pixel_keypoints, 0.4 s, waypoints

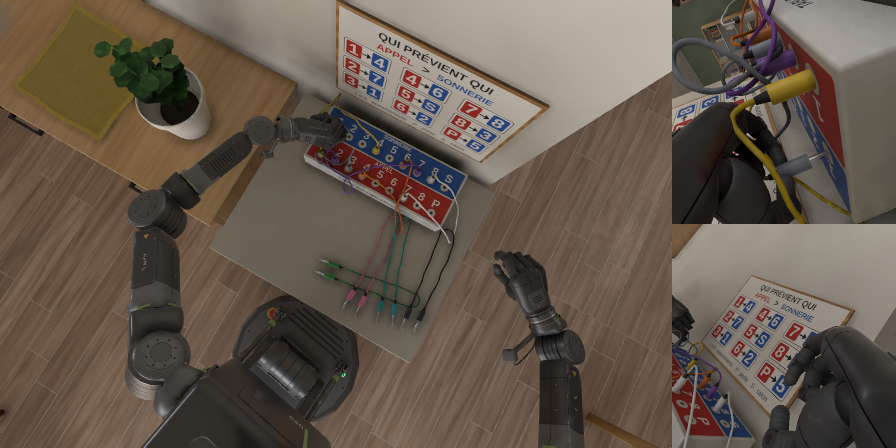R 359 78 851, -35 -62 71, -26 -66 -71, 10, tips 17 29 106, 18 65 108, 6 43 74, -10 41 66, -21 39 60. L 7 -275 1001, 59 -64 49, -77 -63 10, 1, tips 18 -35 106, 18 -58 109, 7 -45 62, -10 -43 55, -22 -42 51. Base. Camera 1050, 0 -15 -99

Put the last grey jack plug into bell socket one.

R694610500656557503657543497t500500500i499500500m500500500r500500500l499500500 L474385521499347521503351521t502480487i504520485m500501500r500500500l501501500 B500500500
